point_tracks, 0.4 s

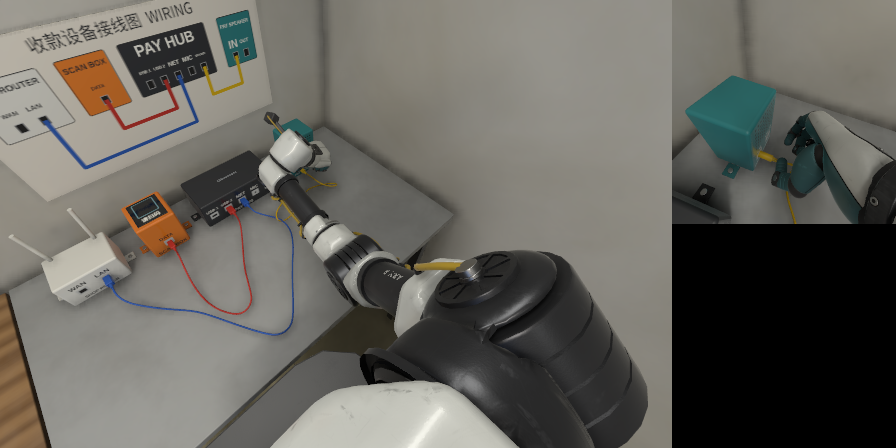R -86 -171 879, -30 29 91, 74 -52 42, 11, tips 17 29 106, 17 66 108, 6 44 74, -10 40 66, -21 39 59. Base. Head -43 52. Camera 662, 1 -61 -79
0: (315.6, 142.4, 0.770)
1: (301.4, 166.8, 0.873)
2: (309.7, 162.1, 0.886)
3: (0.017, 0.029, 0.106)
4: (0.017, 0.066, 0.108)
5: (0.006, 0.044, 0.074)
6: (-0.010, 0.040, 0.066)
7: (-0.021, 0.039, 0.059)
base: (0.000, 0.000, 0.000)
head: (-0.745, 0.901)

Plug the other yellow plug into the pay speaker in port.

0: (315.7, 141.7, 0.768)
1: (301.2, 166.6, 0.870)
2: (310.0, 161.5, 0.884)
3: (0.017, 0.023, 0.107)
4: (0.016, 0.072, 0.108)
5: (0.006, 0.043, 0.074)
